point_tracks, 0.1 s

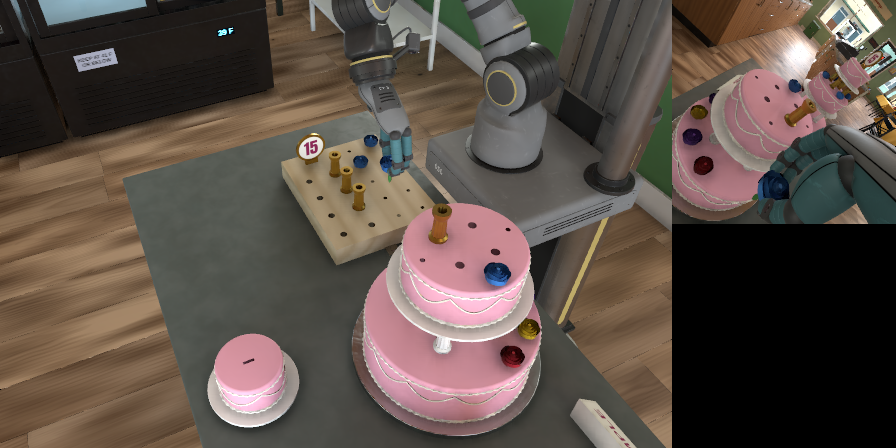R 80 -93 840, 2 70 71, 29 68 -68, 23, tips 12 22 104, 21 57 105, 5 58 105. Base. Camera 1571, -2 -71 -70
0: (394.9, 86.7, 0.754)
1: (385.3, 149.9, 0.854)
2: (395.9, 167.9, 0.825)
3: (0.012, 0.022, 0.104)
4: (0.021, 0.057, 0.105)
5: (0.005, 0.058, 0.105)
base: (0.000, 0.000, 0.000)

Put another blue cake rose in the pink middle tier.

0: (405.2, 95.8, 0.697)
1: (394.4, 166.0, 0.791)
2: (402.9, 179.0, 0.772)
3: (0.014, 0.034, 0.101)
4: (0.019, 0.050, 0.104)
5: (0.005, 0.053, 0.103)
